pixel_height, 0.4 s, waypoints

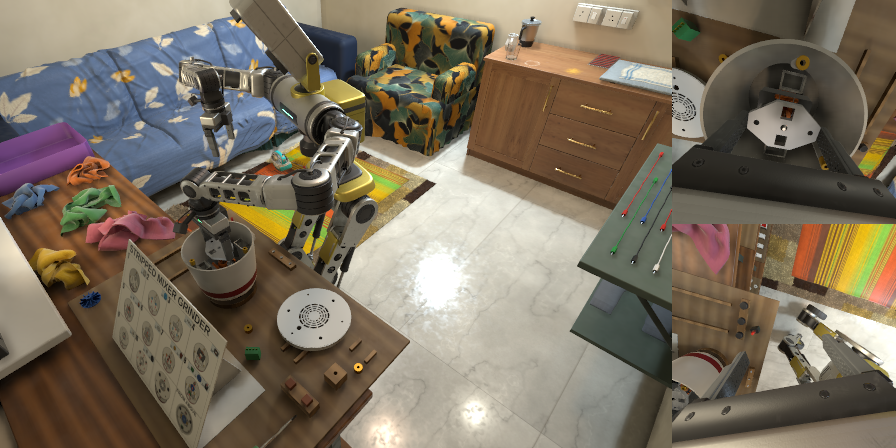R -388 638 1122, 0 100 0, 24 0 97, 102. L -344 736 748, 0 100 0, -72 0 69, 94. Base. Camera 927, -2 67 75, 100 3 0

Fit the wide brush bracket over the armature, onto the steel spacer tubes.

L218247184501500499490 B500500500
